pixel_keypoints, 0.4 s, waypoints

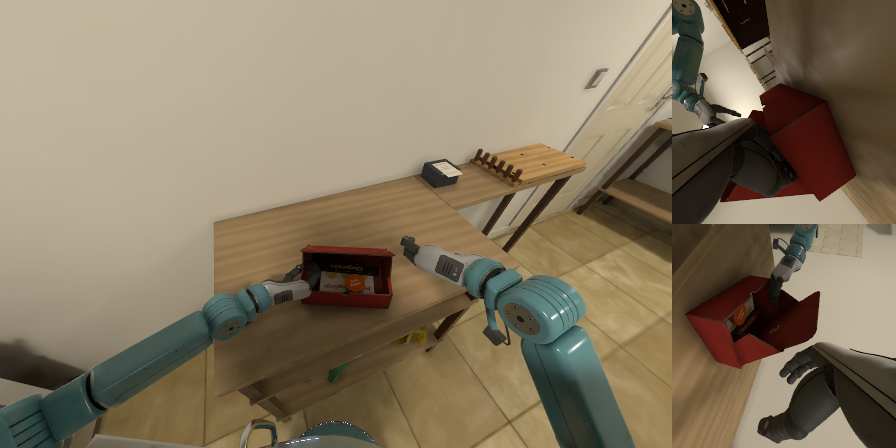R 205 59 499, 23 -17 96, -94 -29 17, 62, tips 15 8 124, 21 85 125, 4 85 125. L -79 113 601, 21 -50 84, -98 -14 16, 0, tips 15 -41 123, 20 -53 125, 4 -55 122. Base. Camera 582, 0 -72 -69

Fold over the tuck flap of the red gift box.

R576498473593519464554493491t500500500i500500500m500500500 L453615504466562505473563505t502483493i499519491m500501500 B500500500
